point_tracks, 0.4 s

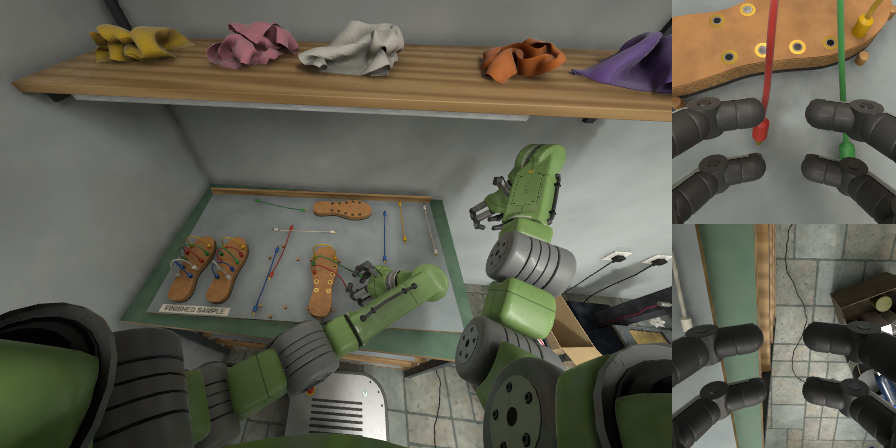R 491 4 739, 0 61 79, 100 5 -4, 21, tips 18 -18 131, 18 18 131, -18 19 131, -18 -19 131. L 57 186 705, -62 21 76, 42 -73 55, 21, tips 19 19 130, 18 -18 131, -18 -18 130, -18 19 130. Base. Camera 733, 0 -62 -78
0: (505.7, 198.6, 0.644)
1: (477.7, 223.8, 0.740)
2: (490.3, 224.4, 0.738)
3: (0.018, -0.018, 0.131)
4: (0.018, 0.018, 0.131)
5: (-0.018, 0.019, 0.131)
6: (-0.018, -0.019, 0.131)
10: (382.9, 281.7, 0.614)
11: (355.6, 276.7, 0.716)
12: (350.7, 288.0, 0.694)
13: (0.019, 0.019, 0.130)
14: (0.018, -0.018, 0.131)
15: (-0.018, -0.018, 0.130)
16: (-0.018, 0.019, 0.130)
base: (0.000, 0.000, 0.000)

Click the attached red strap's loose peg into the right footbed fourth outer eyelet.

0: (505.9, 198.7, 0.644)
1: (477.7, 223.9, 0.739)
2: (490.5, 224.5, 0.738)
3: (0.018, -0.019, 0.131)
4: (0.018, 0.019, 0.130)
6: (-0.018, -0.020, 0.131)
10: (383.6, 300.6, 0.600)
11: (355.9, 283.2, 0.702)
12: (348.1, 293.3, 0.682)
13: (0.019, 0.018, 0.131)
14: (0.018, -0.018, 0.130)
15: (-0.018, -0.019, 0.130)
16: (-0.018, 0.018, 0.130)
